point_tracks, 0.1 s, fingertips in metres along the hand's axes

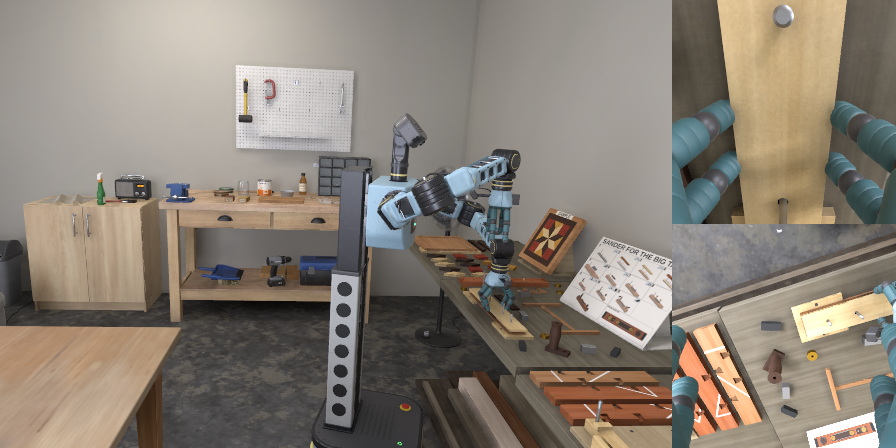R 492 27 1426, -4 98 21, 23 -20 95, 112, tips 19 -66 131, 19 66 131, -19 66 131, -19 -66 131. L 581 300 1701, -4 98 22, -100 -2 -7, 51, tips 19 33 131, 19 -35 131, -19 -34 131, -19 33 131. Base. Camera 660, 4 -98 -21
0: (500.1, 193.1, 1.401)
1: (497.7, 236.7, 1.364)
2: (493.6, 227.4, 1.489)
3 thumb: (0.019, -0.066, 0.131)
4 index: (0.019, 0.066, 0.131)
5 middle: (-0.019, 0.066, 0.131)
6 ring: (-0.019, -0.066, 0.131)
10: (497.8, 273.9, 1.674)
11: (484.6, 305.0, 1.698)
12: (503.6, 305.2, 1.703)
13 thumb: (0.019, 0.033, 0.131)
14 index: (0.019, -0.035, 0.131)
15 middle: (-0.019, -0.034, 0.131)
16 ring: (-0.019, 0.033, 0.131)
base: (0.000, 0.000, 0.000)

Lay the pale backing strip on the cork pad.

0: (500.1, 193.1, 1.401)
1: (497.7, 236.8, 1.364)
2: (493.5, 227.4, 1.489)
10: (497.6, 275.6, 1.676)
11: (486.3, 306.8, 1.700)
12: (501.4, 306.9, 1.704)
13 thumb: (0.019, 0.007, 0.123)
14 index: (0.019, 0.007, 0.115)
15 middle: (-0.019, 0.007, 0.114)
16 ring: (-0.019, -0.007, 0.115)
